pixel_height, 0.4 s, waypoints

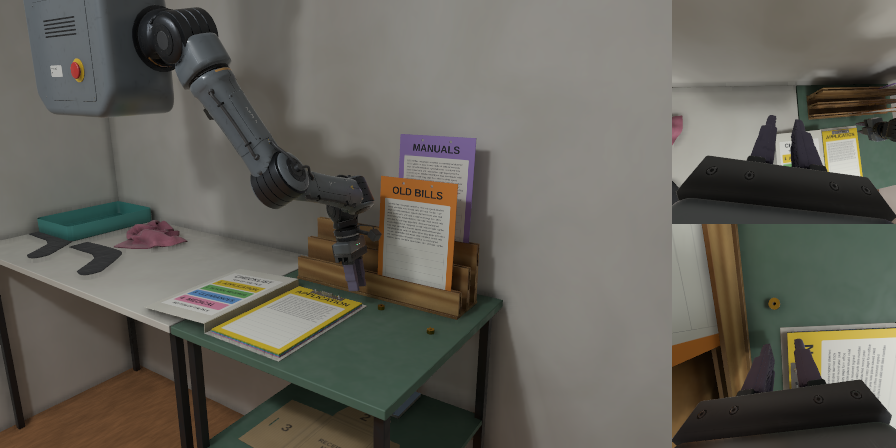R 48 536 1352, 17 98 -12, -47 -3 -88, 30. L -305 169 1678, 43 87 25, 64 -10 -76, 24. Base. Camera 595, 0 26 96, 100 1 0

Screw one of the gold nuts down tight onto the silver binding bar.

R380291049514488520500 L236133426 B500500500
